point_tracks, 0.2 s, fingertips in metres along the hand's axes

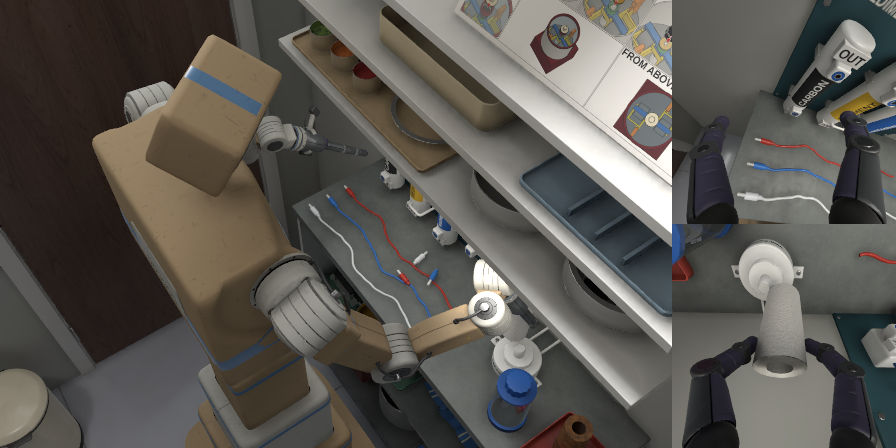R 393 180 1548, 41 34 85, -52 -67 53, 49, tips 0 -36 146, 0 29 146. L 16 -199 1860, 72 5 70, 66 28 -70, 126, tips 0 75 146, 0 -74 147. Base. Camera 1556, -4 -60 -80
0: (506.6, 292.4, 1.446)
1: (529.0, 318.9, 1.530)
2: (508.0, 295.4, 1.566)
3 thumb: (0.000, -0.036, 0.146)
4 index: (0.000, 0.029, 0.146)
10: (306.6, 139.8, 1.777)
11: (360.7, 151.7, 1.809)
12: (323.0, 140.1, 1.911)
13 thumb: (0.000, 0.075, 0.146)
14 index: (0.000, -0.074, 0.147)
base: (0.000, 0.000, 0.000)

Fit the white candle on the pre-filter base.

0: (512.9, 304.1, 1.436)
1: (533.6, 328.8, 1.520)
2: (517.9, 309.5, 1.550)
3 thumb: (0.000, -0.022, 0.143)
4 index: (0.000, 0.009, 0.141)
10: (306.6, 139.8, 1.776)
11: (360.7, 151.7, 1.809)
12: (322.9, 140.1, 1.911)
